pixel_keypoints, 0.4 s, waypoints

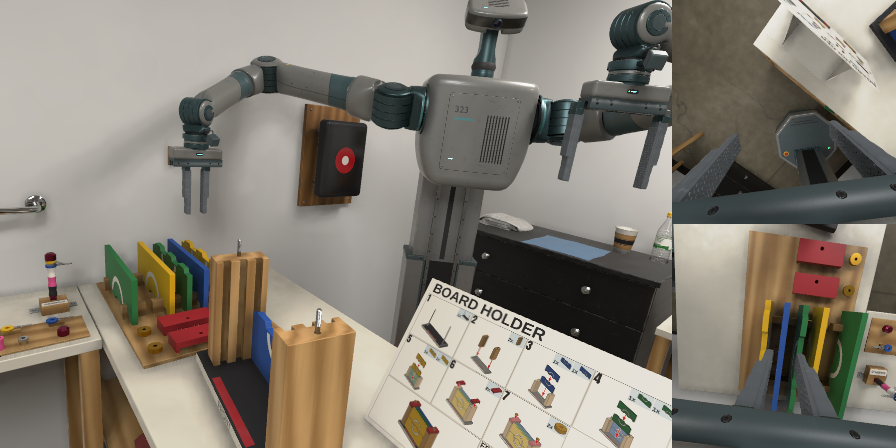R -386 -41 1146, -9 97 23, -79 7 -61, 32. L 493 -85 772, -10 97 24, -99 -11 4, 128. Base. Camera 551, 10 -97 -24

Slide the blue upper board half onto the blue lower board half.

R352411548361472547343474547 L780331501723424500804436500 B500500500
